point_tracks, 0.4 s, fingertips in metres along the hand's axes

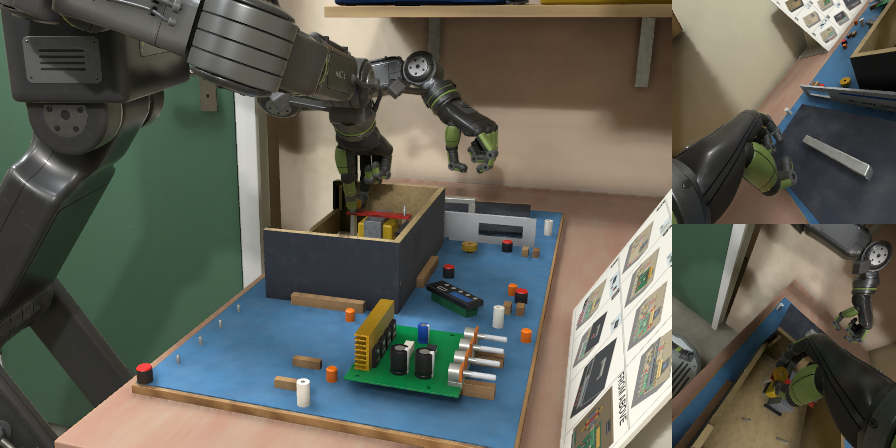R 29 -34 1153, 1 96 29, 26 -28 92, 15, tips 14 34 123, 24 65 125, 6 63 124, -10 40 64, -21 39 57. L 248 -89 1339, 12 98 16, -67 -4 74, 11, tips 18 -28 106, 18 -66 108, 6 -43 74, -10 -40 66, -22 -39 60. Base. Camera 390, -1 -96 -29
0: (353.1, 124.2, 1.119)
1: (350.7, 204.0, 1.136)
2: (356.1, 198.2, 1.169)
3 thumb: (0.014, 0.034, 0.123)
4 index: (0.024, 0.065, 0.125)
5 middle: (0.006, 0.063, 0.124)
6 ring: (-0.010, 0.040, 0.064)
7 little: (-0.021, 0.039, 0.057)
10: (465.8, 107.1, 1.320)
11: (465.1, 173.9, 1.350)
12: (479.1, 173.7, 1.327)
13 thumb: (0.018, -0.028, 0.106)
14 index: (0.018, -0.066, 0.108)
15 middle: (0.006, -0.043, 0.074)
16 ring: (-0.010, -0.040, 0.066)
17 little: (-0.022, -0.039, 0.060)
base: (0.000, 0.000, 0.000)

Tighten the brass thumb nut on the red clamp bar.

0: (352.8, 124.0, 1.119)
1: (347.6, 201.8, 1.148)
2: (357.8, 199.7, 1.160)
3 thumb: (0.017, 0.048, 0.119)
4 index: (0.023, 0.058, 0.123)
5 middle: (0.006, 0.058, 0.122)
6 ring: (-0.009, 0.040, 0.059)
7 little: (-0.020, 0.039, 0.053)
10: (465.8, 107.1, 1.319)
11: (465.1, 174.0, 1.350)
12: (479.1, 173.8, 1.327)
15 middle: (0.006, -0.043, 0.075)
17 little: (-0.021, -0.039, 0.060)
